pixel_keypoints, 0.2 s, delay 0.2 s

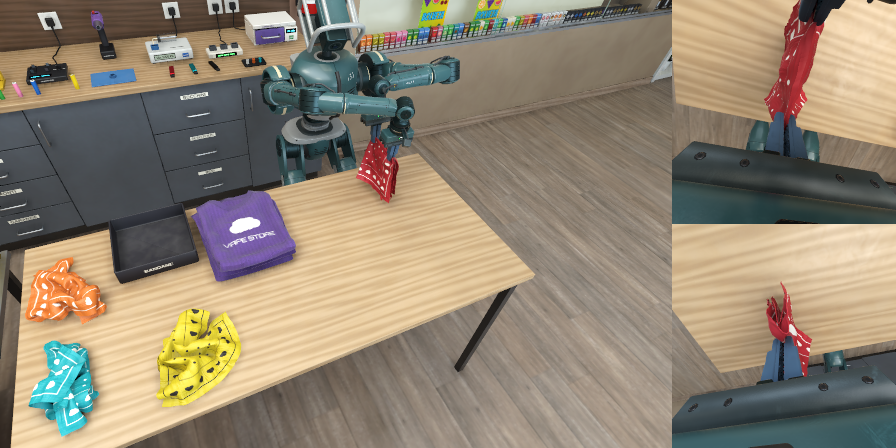R 201 -247 1490, -11 63 77, -90 26 -34, 3. L 150 -328 1567, -1 77 64, -90 27 -33, 4. Base. Camera 1102, 6 -69 -72

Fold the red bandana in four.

R561359500555397499552399501 L540328500534373499541371501 B497447500
